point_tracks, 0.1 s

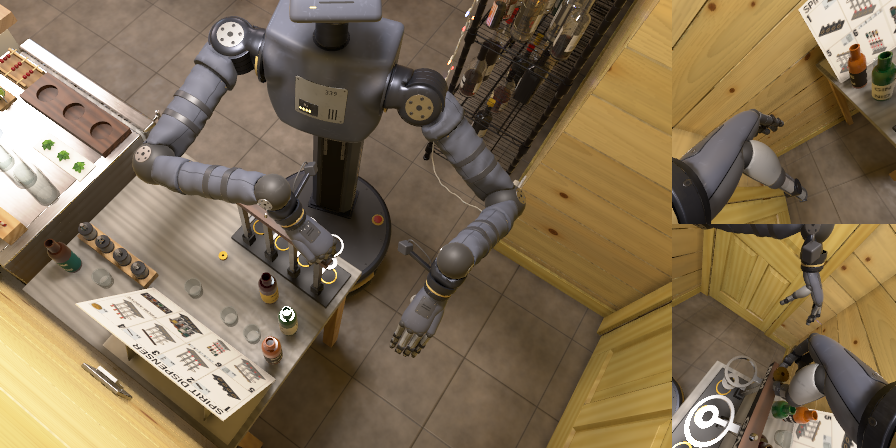R -38 63 1257, -2 41 91, 80 55 -23, 9, tips 15 31 124, 16 64 126, 6 45 63, -10 43 56, -22 42 51. L 163 227 1249, -4 42 91, 53 -76 38, 96, tips 15 12 123, 21 -106 124, 4 -106 125, -13 -107 122, -28 -104 102. Base. Camera 1463, 4 -42 -91
0: (318.1, 229.5, 1.148)
1: (313.3, 247.0, 1.261)
2: (323.4, 254.1, 1.254)
3: (0.015, 0.031, 0.124)
4: (0.016, 0.064, 0.126)
5: (0.006, 0.045, 0.063)
6: (-0.010, 0.043, 0.056)
7: (-0.022, 0.042, 0.051)
10: (416.5, 308.4, 1.140)
11: (419.2, 302.3, 1.271)
12: (394.5, 344.7, 1.227)
13: (0.015, 0.012, 0.123)
14: (0.021, -0.106, 0.124)
15: (0.004, -0.106, 0.125)
16: (-0.013, -0.107, 0.122)
17: (-0.028, -0.104, 0.102)
base: (0.000, 0.000, 0.000)

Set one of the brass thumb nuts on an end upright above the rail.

0: (319.8, 229.8, 1.144)
1: (315.1, 247.7, 1.256)
2: (322.2, 252.7, 1.252)
3: (0.017, 0.052, 0.117)
4: (0.019, 0.042, 0.117)
7: (-0.021, 0.042, 0.051)
10: (416.5, 308.8, 1.140)
11: (419.2, 302.6, 1.271)
12: (394.5, 345.0, 1.227)
base: (0.000, 0.000, -0.001)
